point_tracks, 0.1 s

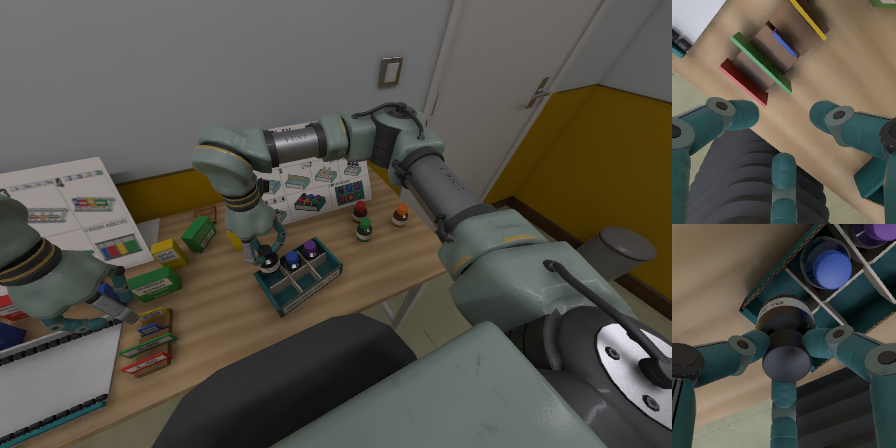R -165 60 511, 0 68 74, 82 43 -39, 25, tips 0 -19 146, 19 11 146, -18 10 146. L -388 155 398, 0 68 74, -16 -73 67, 39, tips 0 28 146, 24 -14 147, -24 -14 147. Base. Head -25 47. Camera 1408, 0 -68 -73
0: (247.7, 211.9, 0.423)
1: (256.1, 244.8, 0.520)
2: (269.8, 254.2, 0.502)
3: (0.000, -0.019, 0.146)
4: (0.019, 0.011, 0.146)
5: (-0.018, 0.010, 0.146)
10: (54.2, 276.8, 0.309)
11: (124.2, 294.8, 0.417)
12: (107.9, 327.9, 0.378)
13: (0.000, 0.028, 0.146)
14: (0.024, -0.014, 0.147)
15: (-0.024, -0.014, 0.147)
base: (0.000, 0.000, 0.000)
head: (-0.430, 0.821)

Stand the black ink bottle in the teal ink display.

0: (251.6, 219.7, 0.438)
1: (260.8, 251.6, 0.533)
2: (269.9, 258.0, 0.521)
3: (0.000, -0.003, 0.138)
4: (-0.001, -0.001, 0.134)
5: (0.001, 0.000, 0.135)
10: (54.9, 276.5, 0.309)
11: (124.6, 294.6, 0.417)
12: (108.4, 327.6, 0.378)
13: (0.000, 0.027, 0.146)
14: (0.023, -0.013, 0.146)
15: (-0.024, -0.014, 0.146)
head: (-0.429, 0.821)
